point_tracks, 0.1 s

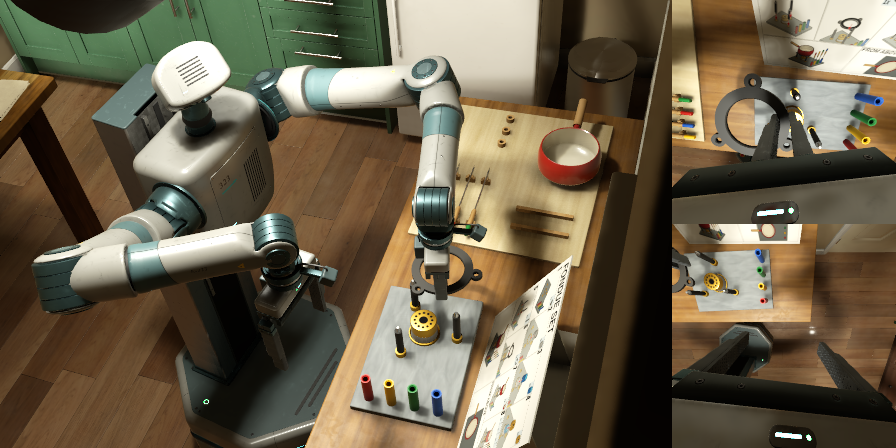R -64 199 1528, 13 66 74, -48 69 -54, 128. L 224 138 1779, 15 66 74, -10 75 -65, 19. Base. Camera 1588, -13 -66 -74
0: (288.5, 292.5, 1.439)
1: (319.5, 302.0, 1.568)
2: (278.7, 364.1, 1.488)
10: (437.1, 252.3, 1.691)
11: (440.5, 295.6, 1.766)
12: (440.7, 280.7, 1.792)
base: (0.000, 0.000, 0.000)

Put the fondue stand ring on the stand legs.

0: (288.3, 292.5, 1.439)
1: (319.4, 301.9, 1.568)
2: (278.6, 364.1, 1.488)
10: (420.8, 275.9, 1.662)
11: (424.5, 315.2, 1.744)
12: (424.7, 307.2, 1.757)
